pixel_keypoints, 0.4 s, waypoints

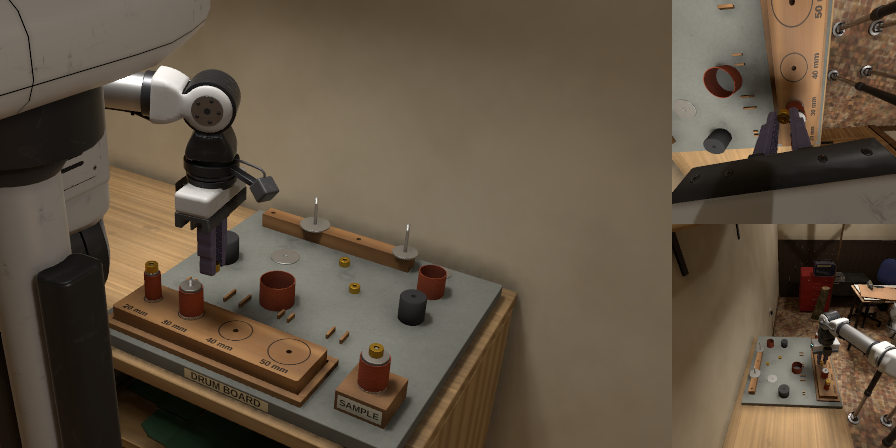R -166 50 1013, -7 88 46, -33 42 -85, 17. Base. Camera 1455, 7 -89 -46

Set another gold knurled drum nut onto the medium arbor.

R352441495357554493351570497 B500500500
